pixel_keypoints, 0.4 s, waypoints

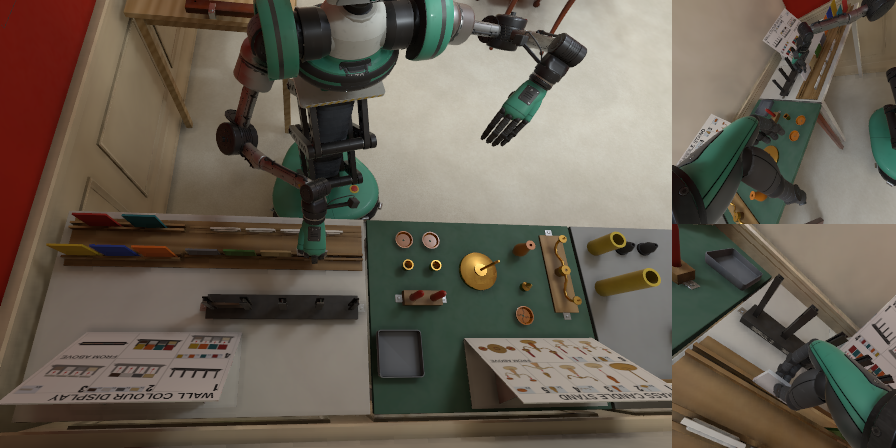R -57 82 1059, -11 35 93, 0 93 -36, 1, tips 15 37 124, 23 54 125, 7 53 125, -10 40 61, -21 40 56. L 435 -269 981, -11 35 93, 63 -70 34, 90, tips 15 6 125, 21 -99 125, 4 -99 125, -12 -100 122, -28 -100 105. Base. Camera 1083, 10 -35 -93

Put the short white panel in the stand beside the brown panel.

R462544410462559418462565421t502515495i498492497m499492496r500500497l500500497 L683307501668332502647371499t500500500i500500500m500500500r500500500l500500500 B500500500
